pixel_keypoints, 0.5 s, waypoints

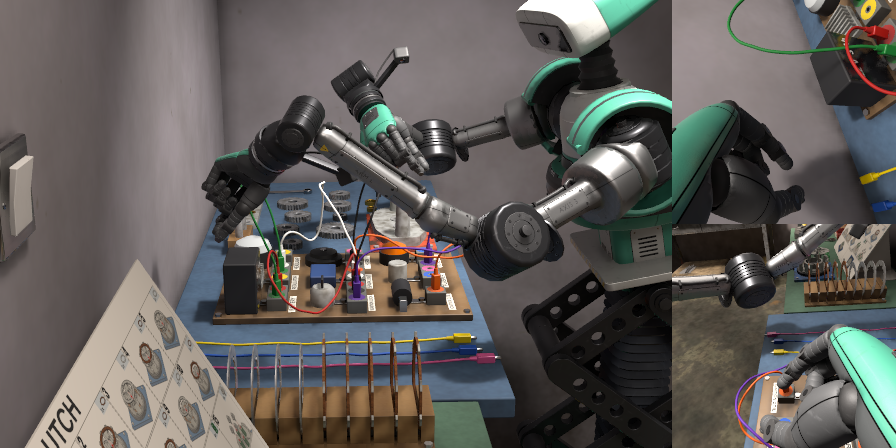R 142 -97 1646, 65 76 -1, -26 20 -94, 16, tips 16 25 124, 15 68 125, 7 44 69, -10 40 64, -22 39 56. L -166 8 1405, -54 84 10, 26 28 -93, 7, tips 15 -31 125, 16 -63 125, 6 -44 74, -10 -41 66, -22 -39 59. Base. Camera 591, -2 -96 -29

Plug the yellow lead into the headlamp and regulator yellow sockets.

R533299433575395431564400429t500500500i500501500m499500503r500500502l500500503 L414465509361561512361552512t500500500i500500500m500500500r500500500l500500500 B500500500
